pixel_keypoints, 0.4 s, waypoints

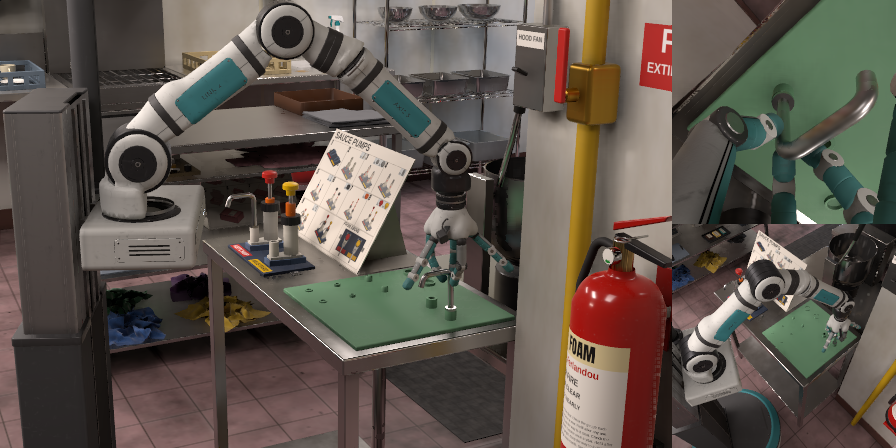R 232 107 1954, 3 95 30, -34 -27 90, 15, tips 0 -15 147, 111 -36 131, 9 13 147, -10 13 147, -113 -36 129. Base. Camera 756, 0 -96 -28

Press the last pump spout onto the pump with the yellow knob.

R613492500616578503611574496t500508498i502499498m496494499r504495499l501500501 B500500500
